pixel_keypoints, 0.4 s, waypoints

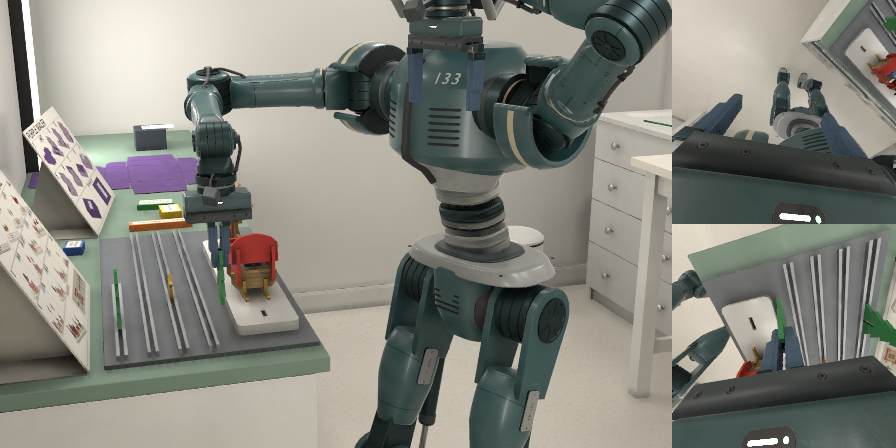R -200 61 1545, 1 96 27, -97 8 -24, 6. L 162 -190 1352, 1 96 28, -62 -21 75, 110. Base. Camera 620, -1 -96 -27

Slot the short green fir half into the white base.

R419461524428557523417559524 L607190500576305500637318500 B500500500
